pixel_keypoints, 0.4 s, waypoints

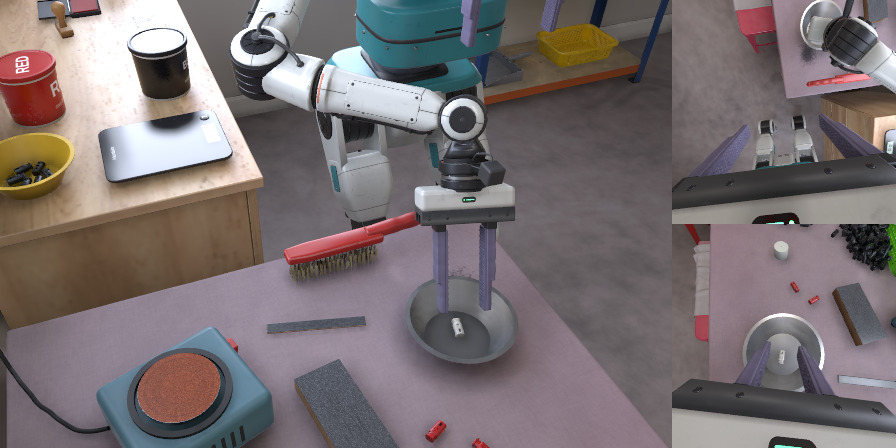R 182 111 914, 4 98 21, -100 6 -7, 50. L 258 -290 953, 0 74 67, -93 24 -27, 128. Camera 764, 0 -74 -67

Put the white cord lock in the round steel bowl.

R632440454657568456607572455
